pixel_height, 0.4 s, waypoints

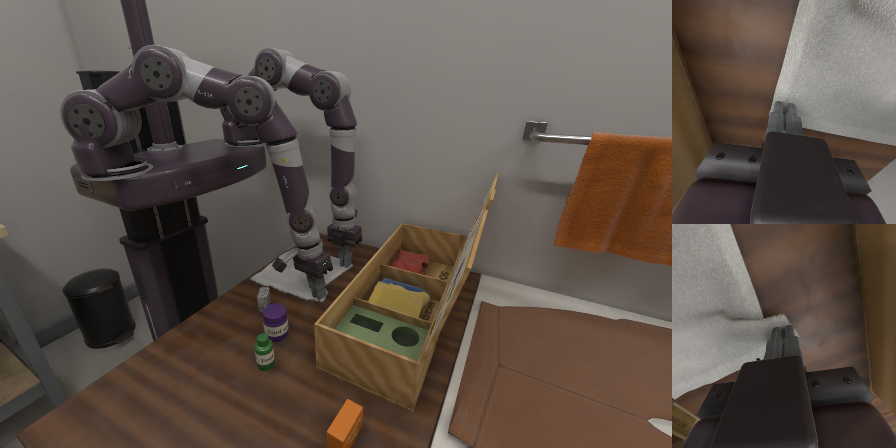R -49 513 700, 15 99 2, 74 -10 -66, 6. L 27 515 860, 4 100 -2, -85 4 52, 5. Base. Camera 532, 0 41 91, 100 1 0

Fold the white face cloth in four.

R318296017501513502502 L351262015500497499502 B500500500
